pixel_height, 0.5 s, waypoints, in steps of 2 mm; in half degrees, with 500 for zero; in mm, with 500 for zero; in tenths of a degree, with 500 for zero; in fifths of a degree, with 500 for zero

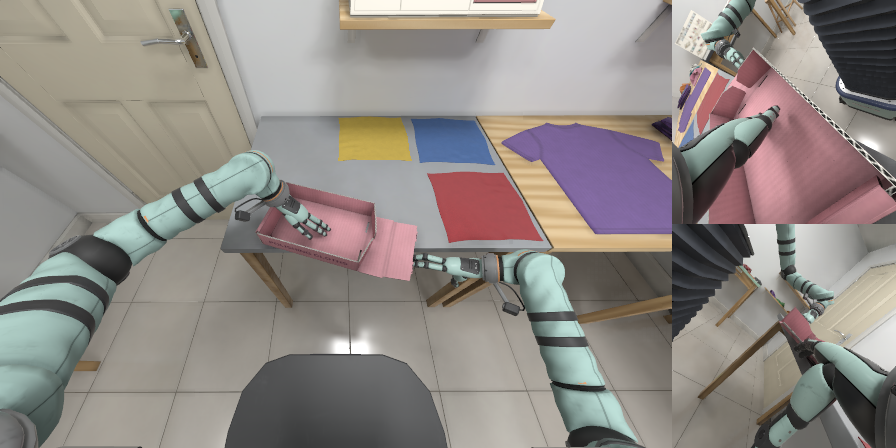R 245 557 203, -40 91 12, -87 -42 26, 81, tips 13 -32 89, 18 111 89, 3 111 91. L -110 509 324, -19 97 15, -96 -22 18, 25, tips 46 -87 63, 22 -121 81, 3 -128 87. Base. Head 0 45. Camera 1281, 0 84 54, 100 0 0

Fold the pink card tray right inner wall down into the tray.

R432269376499500499500t500500500i500500500m499505497 L295226383500501504498i500500500m505504503 B500500500
